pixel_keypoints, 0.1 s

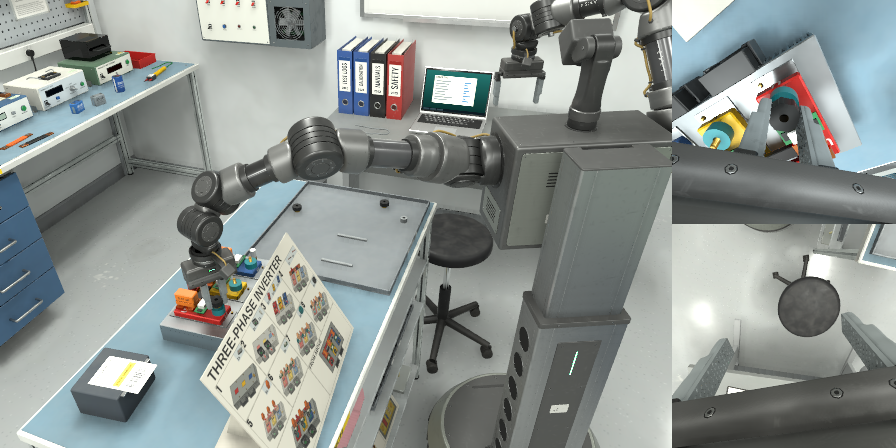R 535 -369 1582, 3 83 55, -100 5 -3, 110. L -278 178 1238, 4 83 55, -87 30 -39, 26. Base. Camera 928, -3 -83 -55

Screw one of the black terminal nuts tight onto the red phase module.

R684253500 L371551499376612506385613491 B500500500
